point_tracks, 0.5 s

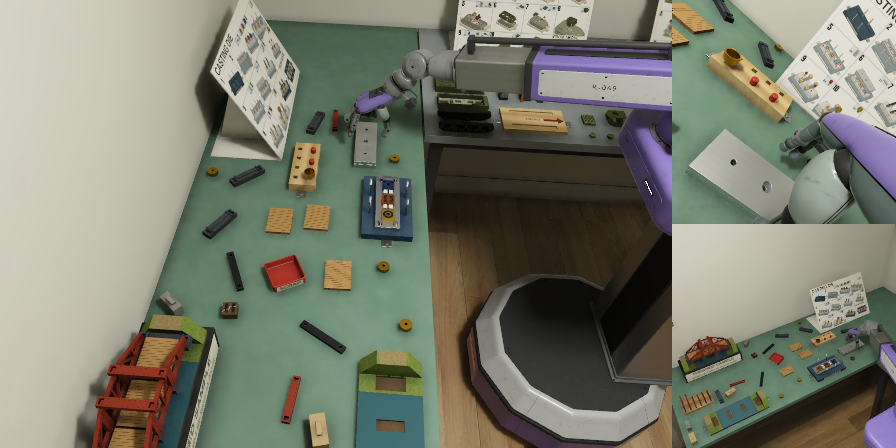R 84 -246 1446, -2 67 74, -100 -6 3, 73, tips 15 3 122, 24 92 122, 6 92 123, -9 32 78, -19 32 70. Base. Camera 975, 2 -66 -75
0: (369.4, 92.9, 1.357)
1: (383.7, 132.0, 1.445)
2: (348.8, 129.9, 1.448)
3: (0.015, 0.003, 0.122)
4: (0.024, 0.092, 0.122)
5: (0.006, 0.092, 0.123)
6: (-0.009, 0.032, 0.078)
7: (-0.019, 0.032, 0.070)
base: (0.000, 0.000, 0.000)

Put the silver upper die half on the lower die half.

0: (368.9, 96.2, 1.367)
1: (383.0, 134.8, 1.455)
2: (348.4, 132.5, 1.458)
4: (0.024, 0.091, 0.122)
7: (-0.018, 0.032, 0.071)
